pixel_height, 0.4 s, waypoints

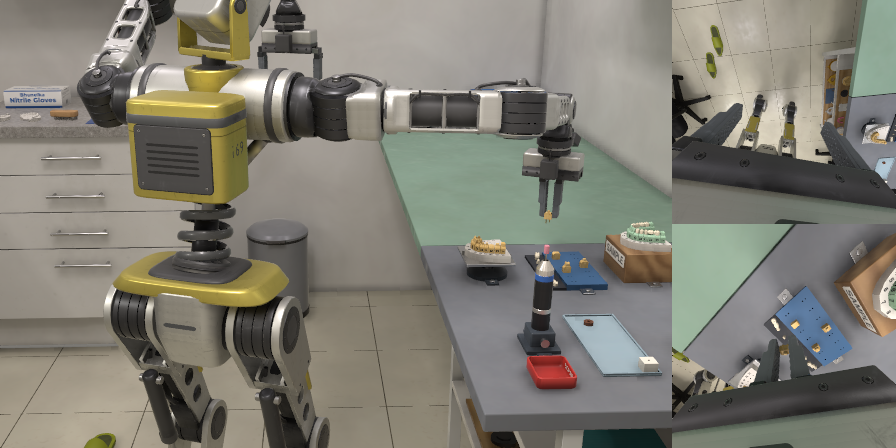R 431 501 1560, 1 100 1, 89 0 -45, 14. L -100 278 1755, 0 100 0, 95 0 -30, 110. Base. Camera 612, 0 32 95, 100 0 0

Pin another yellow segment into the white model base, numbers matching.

R500214112500565501496 L290085334500500500500 B500500500
